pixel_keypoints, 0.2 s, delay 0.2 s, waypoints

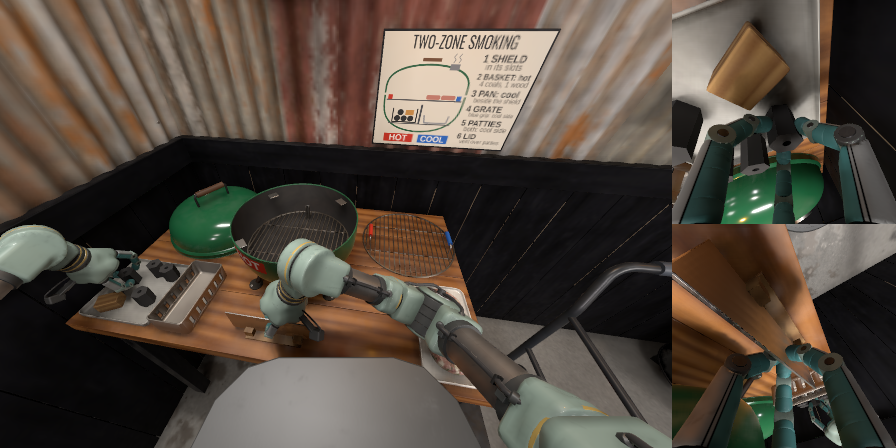R -146 223 515, -42 65 63, -85 -4 -52, 0, tips 0 -7 146, 9 5 147, -6 3 145. L -598 145 641, -9 42 90, -100 1 -10, 29, tips 0 22 146, 20 -12 146, -20 -12 146. Base. Head 0 40. Camera 566, 0 -76 -65

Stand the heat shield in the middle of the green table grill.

R451606490445638505426644478t500522484i471483476m526485477 L252555493284572495297571493t500478488i471517481m529517481 B500500500
